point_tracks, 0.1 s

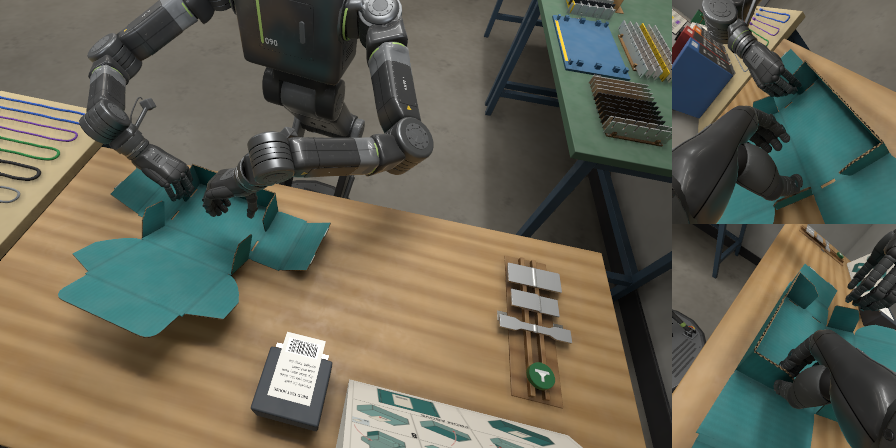R -387 -92 915, -2 52 86, 93 33 -18, 0, tips 14 41 124, 21 53 126, 4 55 126, -12 46 121, -28 51 109. L -215 -35 784, -8 62 78, 92 34 -18, 43, tips 15 -15 125, 21 -76 126, 4 -71 125, -12 -76 122, -27 -76 109. Base. Camera 762, 5 -57 -82
0: (164.3, 154.7, 0.812)
1: (179.2, 185.6, 0.917)
2: (185.9, 188.0, 0.913)
3: (0.014, 0.041, 0.124)
4: (0.021, 0.053, 0.126)
5: (0.004, 0.055, 0.126)
6: (-0.012, 0.046, 0.121)
7: (-0.028, 0.051, 0.109)
10: (227.7, 165.9, 0.691)
11: (248.9, 211.9, 0.778)
12: (223.5, 202.2, 0.790)
13: (0.015, -0.015, 0.125)
14: (0.021, -0.076, 0.126)
15: (0.004, -0.071, 0.125)
16: (-0.012, -0.076, 0.122)
17: (-0.027, -0.076, 0.109)
base: (0.000, 0.000, 0.000)

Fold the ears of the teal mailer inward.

0: (164.7, 155.4, 0.814)
1: (179.3, 186.1, 0.919)
2: (186.0, 188.6, 0.915)
3: (0.016, 0.059, 0.117)
4: (0.020, 0.042, 0.121)
5: (0.004, 0.047, 0.122)
6: (-0.012, 0.046, 0.120)
10: (234.2, 175.7, 0.692)
11: (249.8, 222.1, 0.775)
12: (229.9, 214.4, 0.784)
13: (0.015, -0.026, 0.125)
14: (0.021, -0.070, 0.126)
15: (0.004, -0.067, 0.125)
16: (-0.012, -0.071, 0.122)
17: (-0.027, -0.072, 0.109)
